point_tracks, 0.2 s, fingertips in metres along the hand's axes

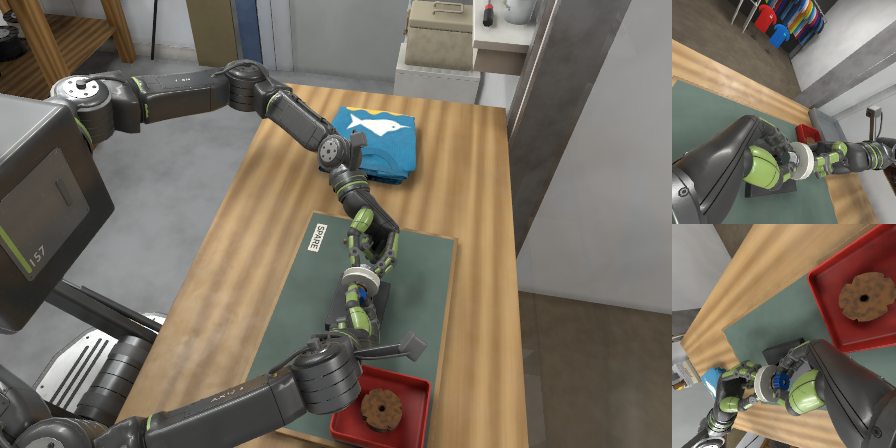R 34 114 772, -3 -66 75, 36 69 63, 19, tips 15 32 124, 24 65 125, 6 67 125, -10 42 56, -22 42 51. L 47 70 813, -31 84 -45, -93 -37 -5, 13, tips 17 -33 124, 23 -61 125, 6 -61 125, -10 -43 56, -22 -42 51. Base. Camera 742, 1 -67 -74
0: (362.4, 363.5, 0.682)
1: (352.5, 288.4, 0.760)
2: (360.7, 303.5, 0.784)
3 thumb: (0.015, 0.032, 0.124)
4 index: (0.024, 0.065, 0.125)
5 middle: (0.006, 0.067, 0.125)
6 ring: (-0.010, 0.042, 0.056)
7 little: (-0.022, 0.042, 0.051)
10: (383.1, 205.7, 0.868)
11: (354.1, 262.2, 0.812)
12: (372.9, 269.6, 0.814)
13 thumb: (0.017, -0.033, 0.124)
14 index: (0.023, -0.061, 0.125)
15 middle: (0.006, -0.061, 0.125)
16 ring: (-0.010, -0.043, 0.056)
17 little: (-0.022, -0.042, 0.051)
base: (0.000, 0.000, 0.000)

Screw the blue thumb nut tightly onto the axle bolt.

0: (363.2, 364.9, 0.685)
1: (354.3, 291.4, 0.765)
2: (357.8, 300.6, 0.781)
3 thumb: (0.018, 0.061, 0.111)
4 index: (0.021, 0.049, 0.120)
5 middle: (0.006, 0.048, 0.118)
6 ring: (-0.011, 0.042, 0.056)
7 little: (-0.021, 0.041, 0.051)
10: (381.3, 203.9, 0.868)
11: (358.2, 262.9, 0.813)
12: (369.9, 266.5, 0.813)
13 thumb: (0.017, -0.062, 0.111)
14 index: (0.021, -0.046, 0.119)
15 middle: (0.005, -0.045, 0.116)
17 little: (-0.021, -0.041, 0.051)
